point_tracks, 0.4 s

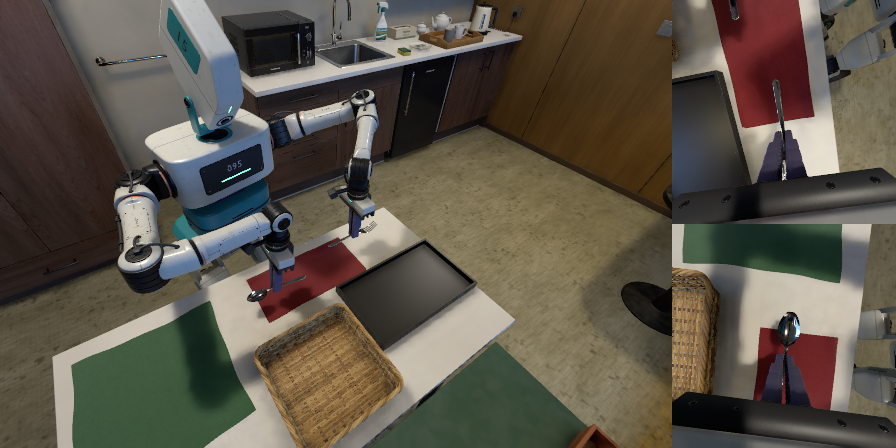R -179 184 965, -13 78 61, -53 -58 62, 6. L 60 30 1109, -3 72 69, -53 -60 60, 6. Base. Camera 1651, 3 -72 -69
0: (275.3, 255.9, 0.891)
1: (276.6, 287.9, 0.957)
2: (273.0, 281.9, 0.973)
10: (355.3, 204.9, 1.026)
11: (350.5, 229.4, 1.117)
12: (354.8, 234.1, 1.101)
base: (0.000, 0.000, 0.000)

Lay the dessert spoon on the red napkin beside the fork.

0: (298.3, 243.6, 0.955)
1: (297.8, 273.6, 1.023)
2: (295.1, 269.3, 1.036)
10: (360.8, 207.9, 1.029)
11: (356.2, 232.5, 1.118)
12: (359.4, 236.2, 1.106)
